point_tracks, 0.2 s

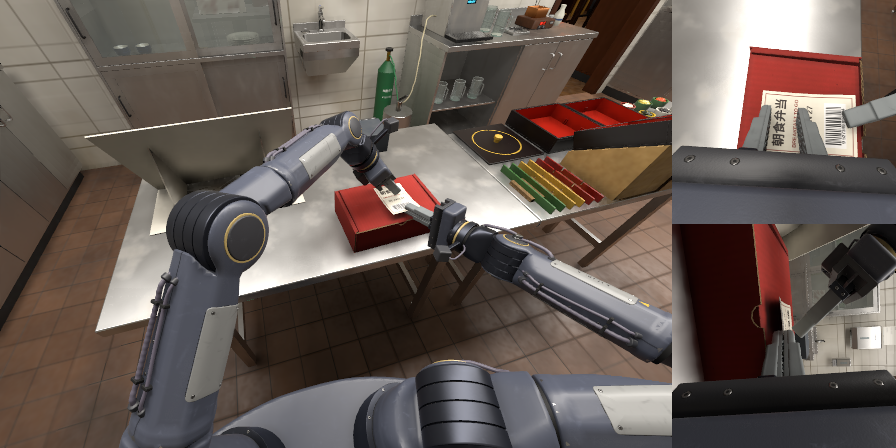R 180 -35 647, -62 -44 65, -6 -80 -59, 0. L 144 -99 688, 61 36 71, 32 71 -63, 28. Base. Camera 547, 0 -67 -74
0: (455.1, 231.3, 0.568)
1: (409.4, 212.0, 0.653)
2: (410.2, 205.0, 0.641)
10: (366.5, 159.6, 0.603)
11: (395.5, 190.2, 0.673)
12: (387.1, 178.7, 0.703)
base: (0.000, 0.000, 0.000)

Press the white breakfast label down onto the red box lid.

0: (454.9, 231.3, 0.568)
1: (409.1, 212.0, 0.652)
2: (410.0, 205.1, 0.640)
10: (365.7, 163.8, 0.611)
11: (394.5, 193.5, 0.681)
12: (386.3, 182.0, 0.711)
